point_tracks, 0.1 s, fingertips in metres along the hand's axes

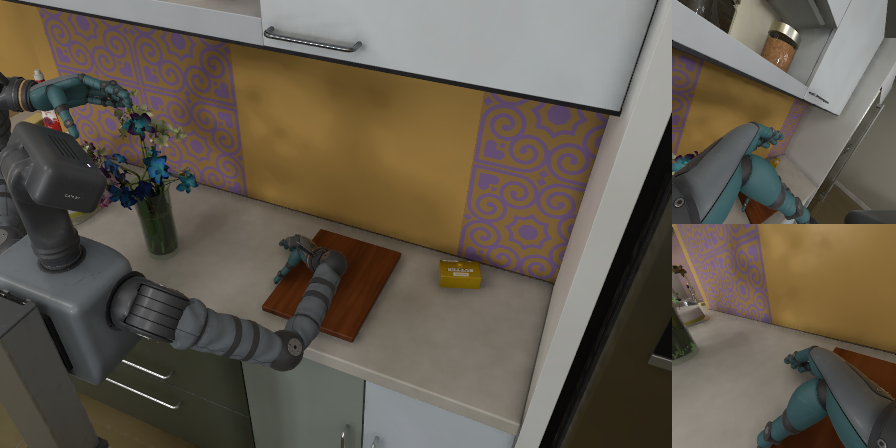R -141 96 1533, -68 46 58, 8 -73 67, 96, tips 17 -13 123, 22 106 124, 4 106 125, -12 107 122, -26 103 103. L -438 -203 1098, 75 62 -21, -65 66 -37, 96, tips 15 12 123, 21 -106 124, 4 -106 125, -13 -107 122, -28 -104 102. Camera 1070, 0 -77 -63
0: (310.9, 239.8, 1.464)
1: (277.2, 278.1, 1.494)
2: (283.6, 243.2, 1.572)
3 thumb: (0.017, -0.013, 0.123)
4 index: (0.022, 0.106, 0.124)
5 middle: (0.004, 0.106, 0.125)
6 ring: (-0.012, 0.107, 0.122)
7 little: (-0.026, 0.103, 0.103)
10: (56.0, 76.0, 1.124)
11: (72.8, 132.0, 1.077)
12: (123.0, 94.8, 1.120)
13 thumb: (0.015, 0.012, 0.123)
14 index: (0.021, -0.106, 0.124)
15 middle: (0.004, -0.106, 0.125)
16 ring: (-0.013, -0.107, 0.122)
17 little: (-0.028, -0.104, 0.102)

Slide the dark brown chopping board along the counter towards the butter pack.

0: (326.3, 246.2, 1.452)
1: (291.7, 284.7, 1.481)
2: (297.7, 249.6, 1.560)
3 thumb: (0.012, -0.014, 0.122)
4 index: (0.021, 0.106, 0.124)
6 ring: (-0.013, 0.106, 0.122)
7 little: (-0.032, 0.105, 0.102)
10: (56.3, 75.9, 1.124)
11: (73.1, 132.0, 1.077)
12: (123.3, 94.8, 1.120)
